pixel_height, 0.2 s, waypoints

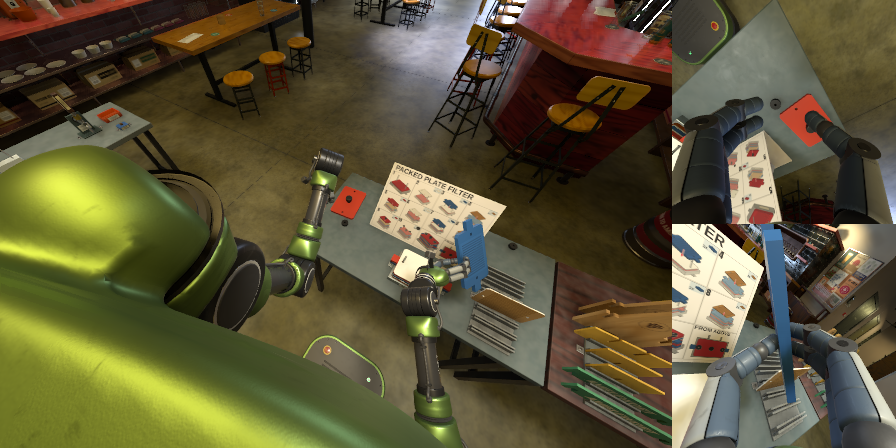R 393 654 285, 91 5 42, 32 -72 -62, 5, tips 0 -12 144, 12 10 147, -12 11 146. L -43 688 591, 0 100 0, -32 0 95, 46, tips 0 32 146, 12 -31 147, -12 -31 147. Base. Camera 920, 0 84 55, 100 0 0

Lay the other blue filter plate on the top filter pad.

R447264247483478471495t500528484i500475487m500477488 L324194232500500500501t500500500i500500500m500500500 B500500500
